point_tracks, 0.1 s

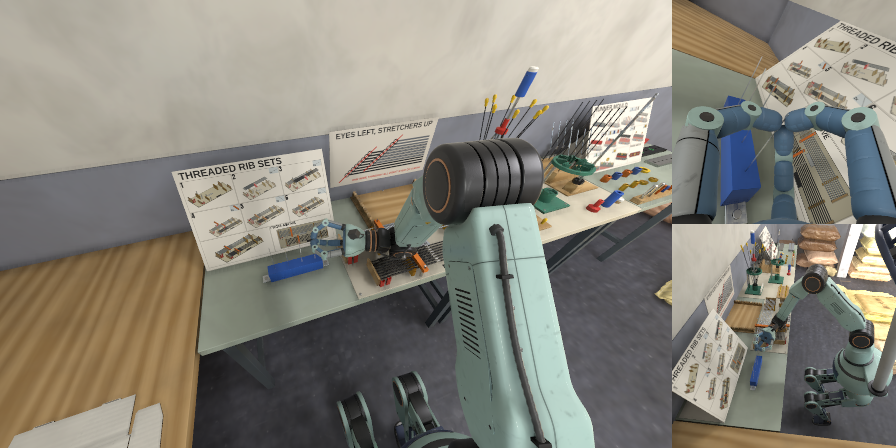R -70 44 624, -100 -2 2, 3 -71 70, 4, tips 0 -11 133, 8 5 133, -8 5 133. Base. Head -18 45. Camera 586, 0 -71 -71
0: (353.1, 239.7, 0.621)
1: (309.5, 242.0, 0.616)
2: (310.5, 235.5, 0.633)
3: (0.000, -0.011, 0.133)
4: (0.008, 0.005, 0.133)
5: (-0.008, 0.005, 0.133)
base: (0.000, 0.000, 0.000)
head: (-0.314, 0.785)

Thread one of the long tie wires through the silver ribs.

0: (353.1, 239.7, 0.621)
1: (309.6, 241.5, 0.617)
2: (310.4, 236.0, 0.631)
3: (0.000, -0.008, 0.132)
4: (0.005, 0.003, 0.133)
5: (-0.005, 0.003, 0.133)
head: (-0.313, 0.785)
